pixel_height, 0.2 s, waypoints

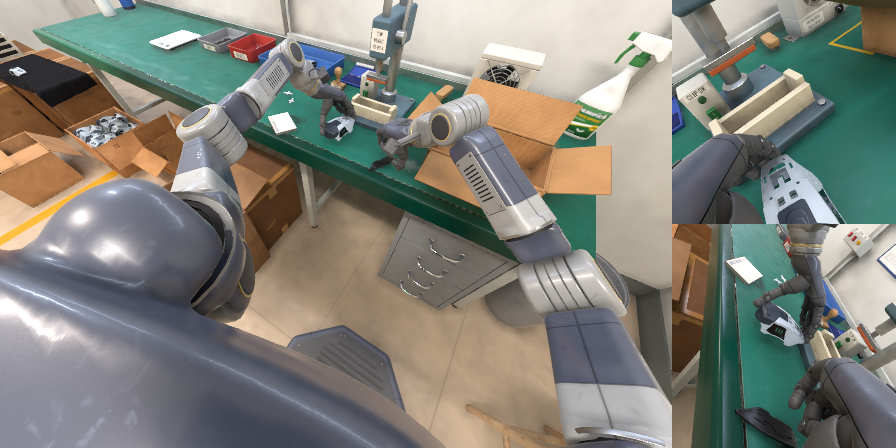R 140 401 479, 2 98 19, -44 -16 88, 26, tips 16 19 107, 16 76 108, 7 43 75, -10 40 66, -21 39 60. L 8 433 678, 18 97 -18, -74 1 -68, 96, tips 15 21 118, 22 -111 121, 5 -107 125, -13 -106 122, -27 -101 104. Camera 480, 0 83 55, 100 0 0

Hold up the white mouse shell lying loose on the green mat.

R379157056495488492501t500500500i500500500m500500500r500500500l500500500 L336129025499498501500t500497501i499503501m501506501r500500500l499497498
